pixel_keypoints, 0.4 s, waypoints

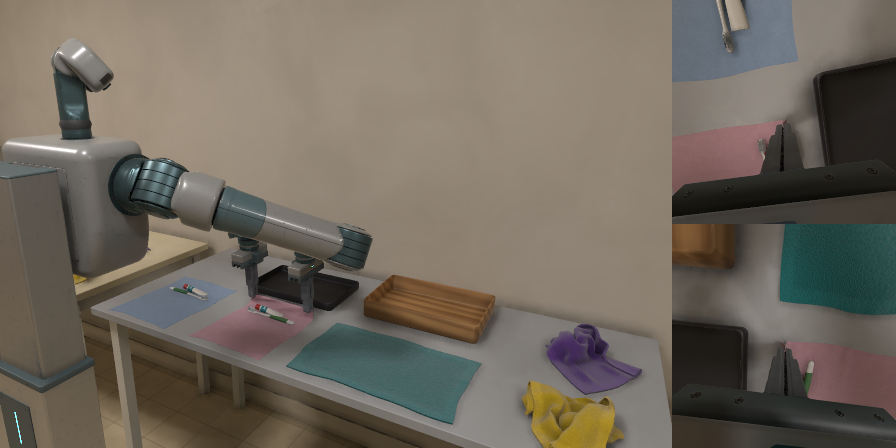R -88 267 1541, 2 94 34, -53 30 -79, 2. L -282 235 1648, 2 94 34, 53 -30 80, 2. Base. Camera 1532, 1 -96 -28

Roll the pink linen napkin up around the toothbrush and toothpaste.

R464573480469621484467624489 L408554481414599485412602490 B500500500
